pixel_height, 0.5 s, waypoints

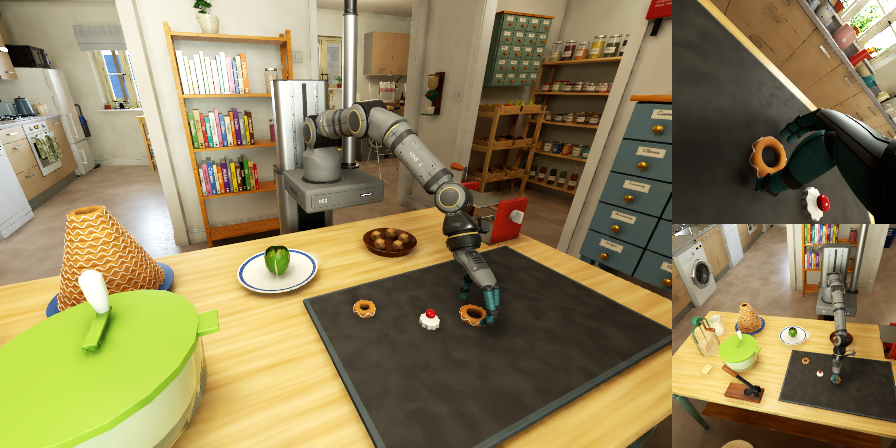R 273 395 471, 0 100 0, 22 0 -97, 62, tips 13 2 105, 18 77 106, 3 77 105. Base. Camera 433, 0 41 91, 100 1 0

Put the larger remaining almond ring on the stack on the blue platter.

R473312022500500500501t500500500i500501500m500500500 B500500500
